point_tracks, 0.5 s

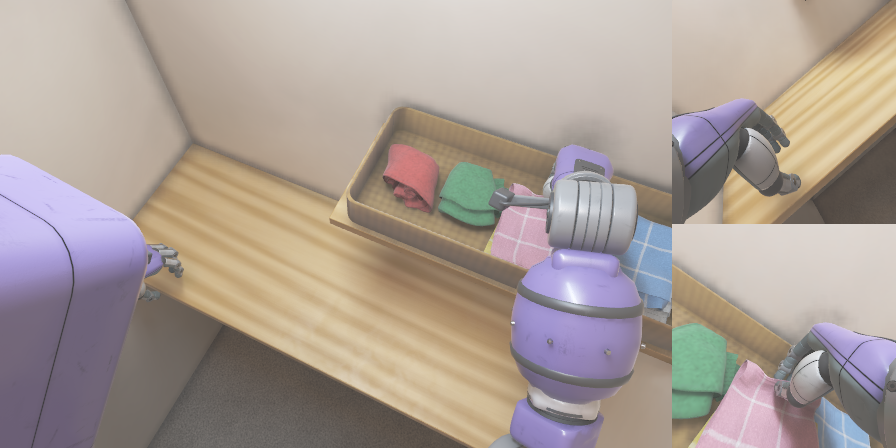R 299 -36 692, 12 34 93, 44 -86 26, 0, tips 16 42 122, 21 56 125, 4 55 124, -13 52 122. L -319 110 935, 13 39 91, -60 76 -24, 39, tips 15 -20 124, 21 -74 125, 4 -74 126, -13 -75 122. Base. Camera 1748, -5 -49 -87
0: (580.3, 156.7, 0.580)
1: (549.1, 203.4, 0.689)
2: (553.8, 191.1, 0.695)
3: (0.016, 0.042, 0.122)
4: (0.021, 0.056, 0.125)
5: (0.004, 0.055, 0.124)
6: (-0.013, 0.052, 0.122)
10: (131.5, 261.4, 0.825)
11: (153.0, 294.5, 0.928)
12: (174.8, 269.4, 0.942)
13: (0.015, -0.020, 0.124)
14: (0.021, -0.074, 0.125)
15: (0.004, -0.074, 0.126)
16: (-0.013, -0.075, 0.122)
base: (0.000, 0.000, 0.000)

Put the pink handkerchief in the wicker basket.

0: (579.1, 158.4, 0.585)
1: (547.4, 206.5, 0.693)
2: (552.0, 194.5, 0.698)
3: (0.017, 0.052, 0.118)
4: (0.021, 0.047, 0.122)
5: (0.004, 0.053, 0.123)
10: (131.6, 261.6, 0.825)
11: (153.1, 294.7, 0.928)
12: (174.8, 269.5, 0.942)
13: (0.015, -0.019, 0.124)
